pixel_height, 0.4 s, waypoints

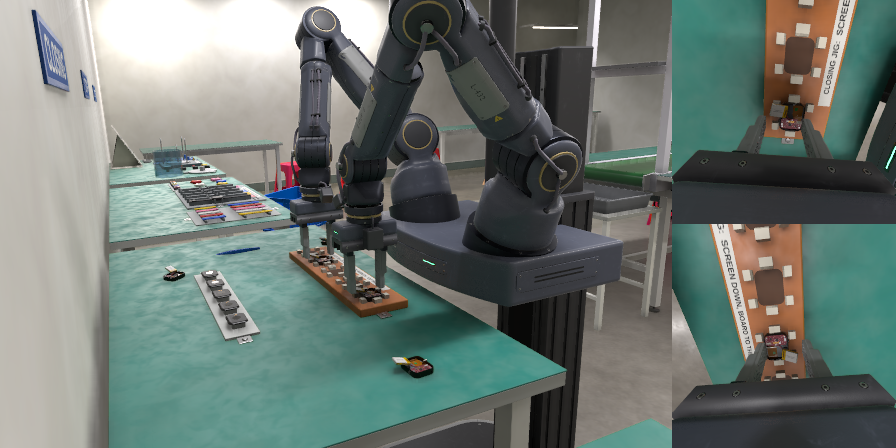R -54 340 1128, 0 100 0, -92 0 -39, 48. L 42 340 905, 0 100 0, 92 0 39, 48. Base. Camera 388, -1 24 97, 100 4 0

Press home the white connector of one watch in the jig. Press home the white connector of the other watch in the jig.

R314254040500501500500 L361288041499500499500 B500500500
